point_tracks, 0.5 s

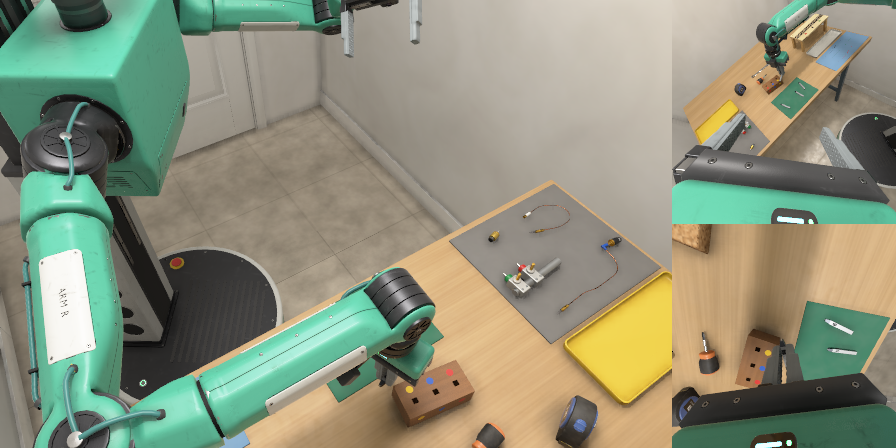R 80 236 787, 1 65 76, -80 -45 39, 7. L 75 -303 839, 2 100 0, -87 2 50, 110. Camera 842, -1 -65 -76
0: (391.9, 336.8, 0.696)
1: (393.2, 378.2, 0.782)
2: (378.8, 368.4, 0.793)
10: (378.4, -30.4, 0.839)
11: (345.7, 48.9, 0.872)
12: (416.6, 33.5, 0.807)

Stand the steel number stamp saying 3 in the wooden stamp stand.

0: (412.8, 312.3, 0.702)
1: (403.7, 372.4, 0.765)
2: (391.2, 367.6, 0.770)
10: (378.2, -30.4, 0.839)
11: (345.5, 48.8, 0.872)
12: (416.4, 33.3, 0.807)
